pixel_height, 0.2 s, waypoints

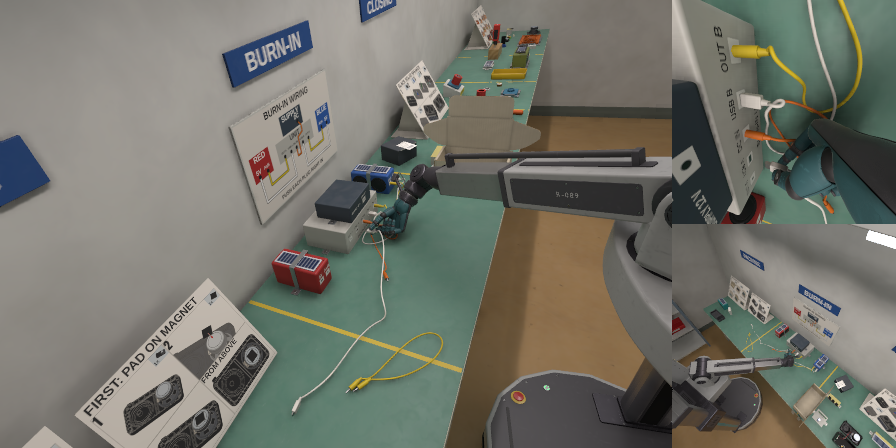R 14 730 969, -89 8 -45, 7 100 5, 0, tips 16 43 123, 17 61 122, 6 33 71, -8 29 63, -17 31 56. Base. Camera 785, -9 58 81, 99 15 0

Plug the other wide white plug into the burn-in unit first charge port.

R371228053497499503500t501519492i502485496m500499498r500500499l500500501 B500500500
